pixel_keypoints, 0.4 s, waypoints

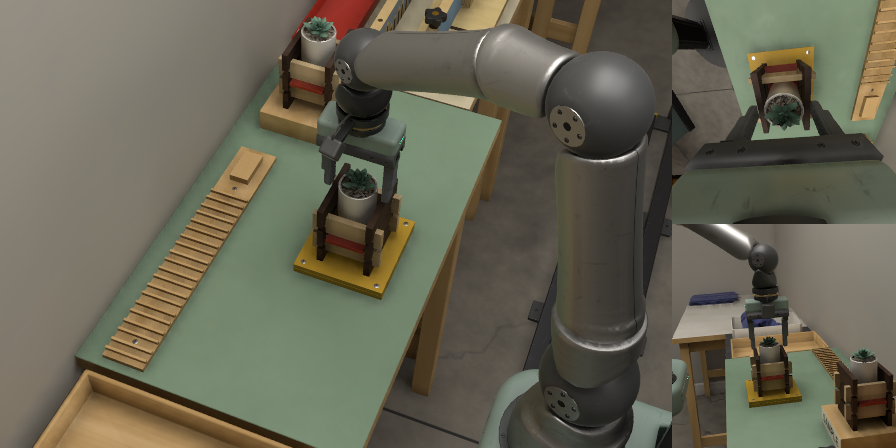R 31 -57 1355, -2 65 76, -92 -30 23, 76. Camera 1135, 2 -65 -76

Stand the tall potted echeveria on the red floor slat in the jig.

R527298467556413469491382469
